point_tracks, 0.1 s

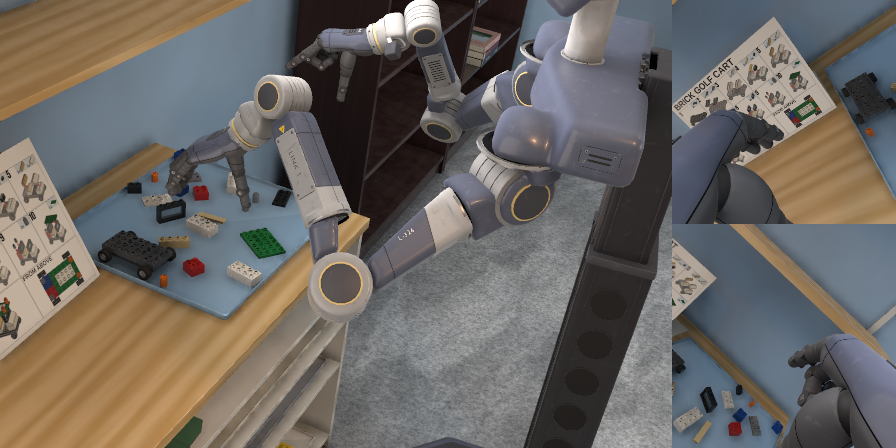R -40 -281 1774, -50 69 53, -85 -50 -14, 72, tips 15 -12 123, 15 106 124, 6 44 75, -10 40 66, -21 39 60. L -205 -53 1512, -11 84 53, 94 26 -21, 96, tips 15 12 123, 21 -106 124, 4 -106 125, -13 -107 122, -28 -104 102. Base. Camera 1098, 11 -84 -53
0: (345.6, 29.8, 1.711)
1: (334.8, 91.4, 1.781)
2: (294.5, 66.6, 1.767)
3: (0.015, -0.012, 0.123)
4: (0.015, 0.106, 0.124)
5: (0.006, 0.044, 0.075)
6: (-0.010, 0.040, 0.066)
7: (-0.021, 0.039, 0.060)
10: (214.9, 126.6, 1.448)
11: (244.0, 200.1, 1.499)
12: (180.4, 182.5, 1.524)
13: (0.015, 0.012, 0.123)
14: (0.021, -0.106, 0.124)
15: (0.004, -0.106, 0.125)
16: (-0.013, -0.107, 0.122)
17: (-0.028, -0.104, 0.102)
base: (0.000, 0.000, 0.000)

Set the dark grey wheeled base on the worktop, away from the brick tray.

0: (344.1, 41.1, 1.727)
1: (339.1, 102.6, 1.797)
2: (297.4, 81.4, 1.788)
5: (0.006, 0.043, 0.075)
10: (214.9, 126.4, 1.448)
11: (244.0, 199.9, 1.499)
12: (180.3, 182.3, 1.524)
